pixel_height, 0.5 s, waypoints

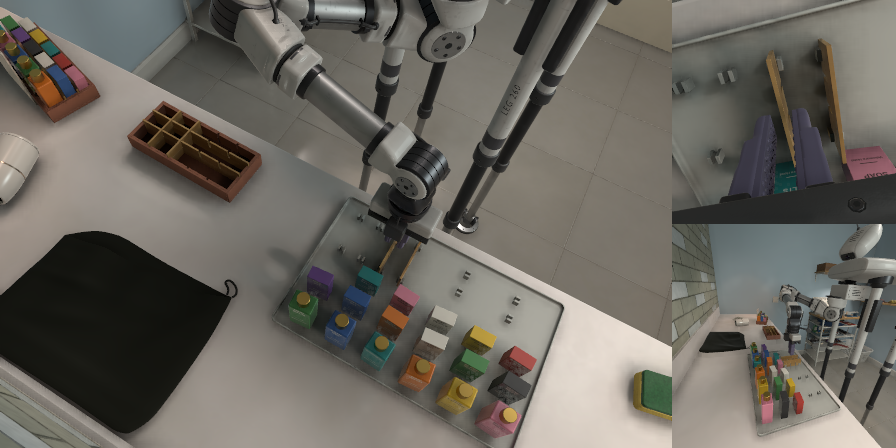R 155 834 410, 1 100 1, 87 0 -49, 14. Base. Camera 901, 5 89 46, 100 -5 0

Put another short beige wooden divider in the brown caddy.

R393243041 B500500500
